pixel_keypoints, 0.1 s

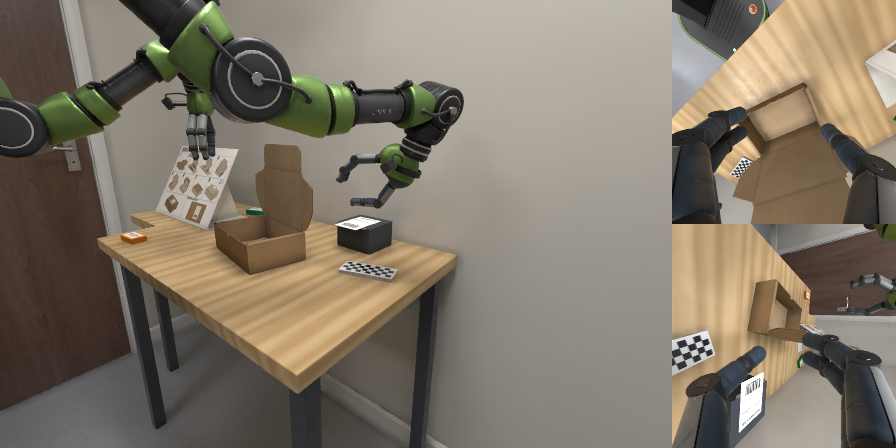R 33 -77 707, -82 36 45, -44 -90 -7, 39, tips 0 -29 145, 12 28 147, -12 27 146. L -324 -180 811, 1 96 27, -10 -27 96, 81, tips 0 50 146, 12 -48 147, -12 -48 147. Base. Camera 325, 0 -96 -28

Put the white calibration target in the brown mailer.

R563409500520466500507425499i500500500m500500500 L365315500376390504363393495t500500500i500500500m500500500 B504496485
